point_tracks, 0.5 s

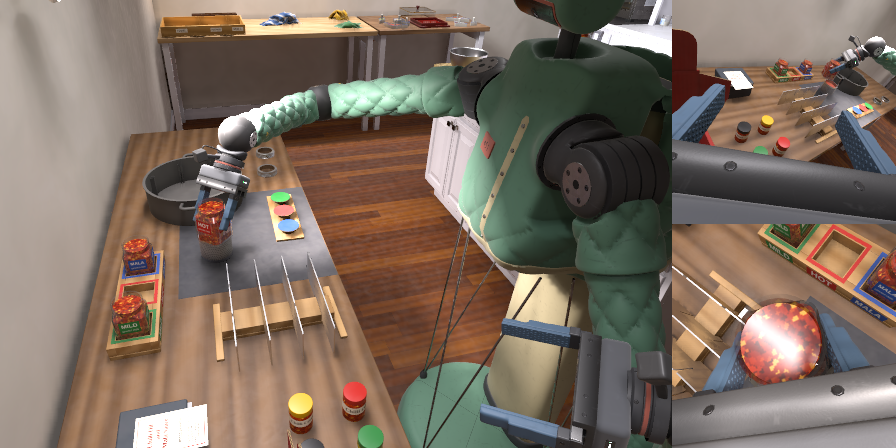R -288 -7 1080, -29 96 -2, -89 -26 36, 65. L 188 163 529, -88 -11 46, 43 -61 67, 110. Base. Camera 784, 2 -83 -56
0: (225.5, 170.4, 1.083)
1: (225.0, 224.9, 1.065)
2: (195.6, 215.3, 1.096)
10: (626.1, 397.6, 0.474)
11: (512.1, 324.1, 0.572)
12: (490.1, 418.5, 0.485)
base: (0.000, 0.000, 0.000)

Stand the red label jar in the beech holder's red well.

0: (197.0, 192.6, 1.048)
1: (180.2, 246.4, 1.037)
2: (166.0, 232.4, 1.080)
10: (626.3, 398.0, 0.473)
11: (512.2, 324.4, 0.572)
12: (490.3, 418.8, 0.485)
